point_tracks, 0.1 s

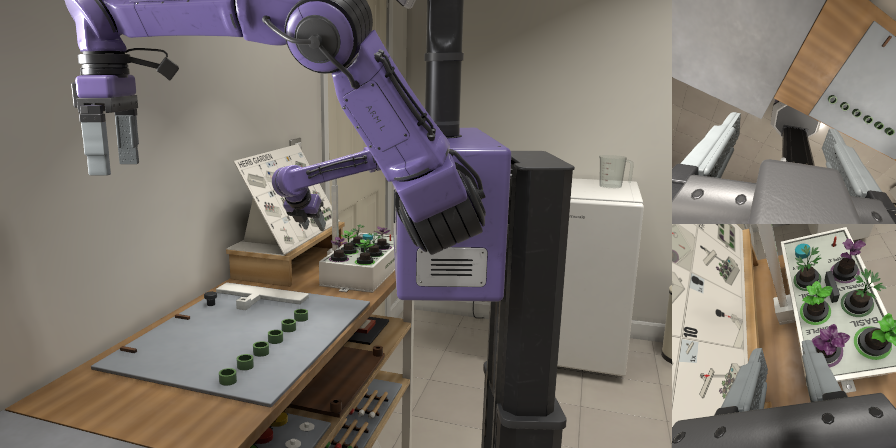R -63 1 1794, 27 54 80, 92 8 -37, 40. L -324 -92 917, 1 97 24, 7 -24 97, 94. Base. Camera 613, -1 -97 -24
0: (299.7, 199.4, 1.699)
1: (303.6, 222.3, 1.806)
2: (322.7, 224.1, 1.783)
10: (105.5, 76.1, 0.888)
11: (129.0, 154.9, 0.972)
12: (96.6, 166.2, 0.862)
base: (0.000, 0.000, 0.000)

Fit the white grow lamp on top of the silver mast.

0: (285.4, 208.1, 1.661)
1: (285.6, 241.4, 1.745)
2: (305.1, 243.3, 1.723)
10: (105.5, 76.1, 0.888)
11: (129.0, 154.9, 0.972)
12: (96.7, 166.3, 0.862)
